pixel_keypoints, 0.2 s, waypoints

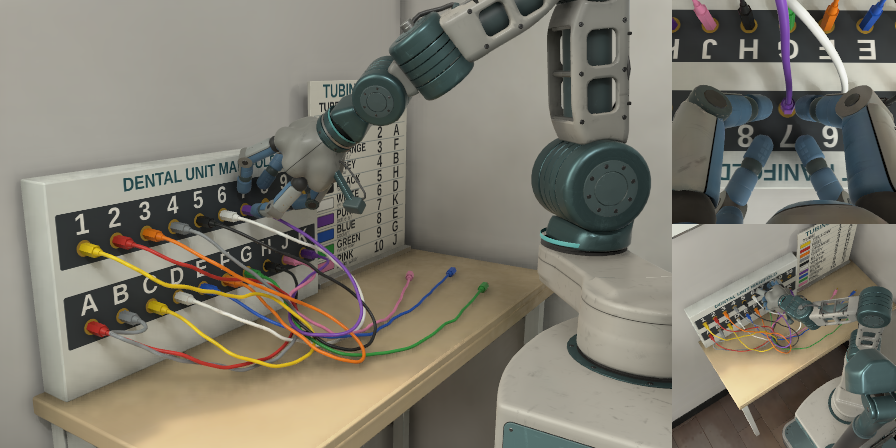R -108 -44 994, -65 47 60, -76 -47 -45, 37, tips 0 -28 158, 27 0 158, 0 29 158, -29 0 158. Camera 1212, -1 -97 -23

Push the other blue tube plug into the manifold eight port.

R509375508474453509446425514t500502500i499500500m500498500r502500500
